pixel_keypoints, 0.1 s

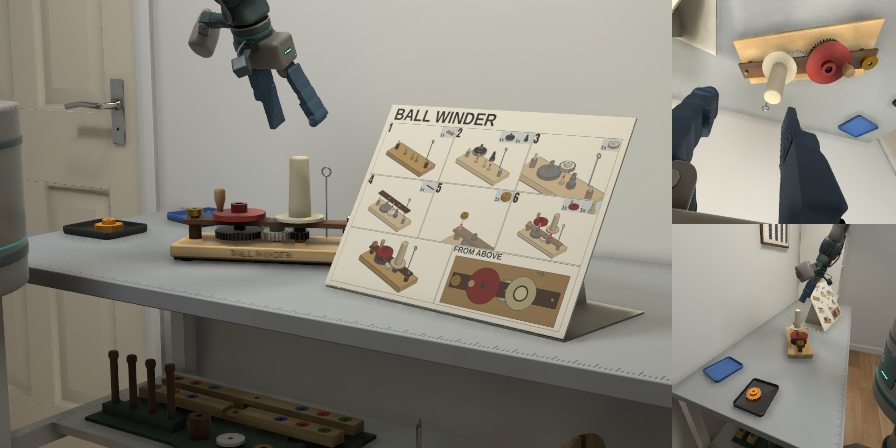R -94 -172 1709, 23 82 52, -81 -13 57, 75. Base. Camera 367, -1 -98 -18

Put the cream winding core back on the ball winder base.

R421224496464327496419321496 B500500500
